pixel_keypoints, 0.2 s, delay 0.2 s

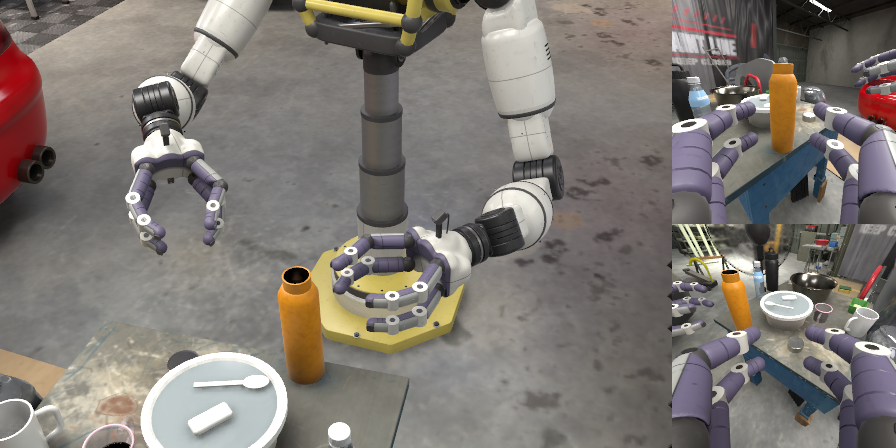R -300 17 1380, 28 84 -47, -95 17 -27, 73, tips 29 -51 234, 29 48 234, -29 48 234, -29 -48 234. L 44 128 1306, -87 33 -38, -50 -49 72, 95, tips 29 61 235, 29 -60 234, -29 -60 234, -29 60 234. Camera 1010, -5 -81 -59

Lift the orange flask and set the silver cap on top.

R337499489368568482316581486t500497501i500505500m500505500r500494500 L570574501501583501535637499t500500500i500500500m500500500r500500500
